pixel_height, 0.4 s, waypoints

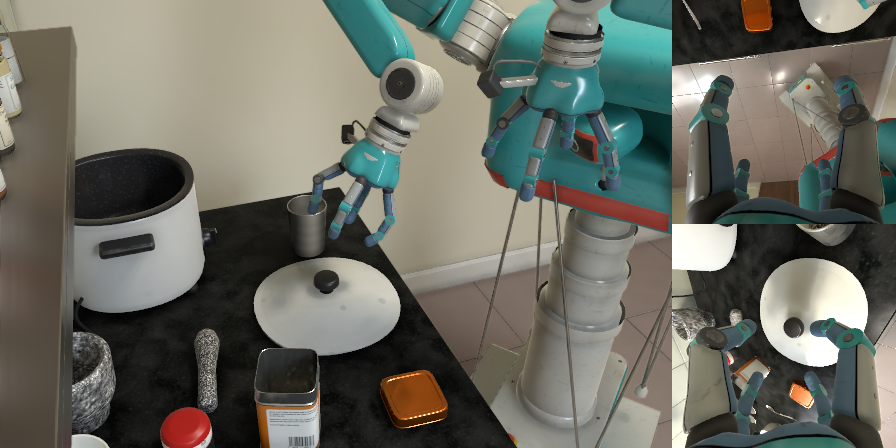R 7 504 763, -43 88 -21, 87 34 -36, 79, tips 0 -47 123, 45 0 123, 0 45 123, -45 0 123. L 246 353 658, 0 100 0, -84 0 55, 126, tips 0 73 123, 73 0 123, 0 -73 123, -73 0 123. Camera 644, 0 55 83, 100 1 0

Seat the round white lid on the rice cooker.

R343241108498498503502t500500500i502500500m500502500r498500500 L547163290
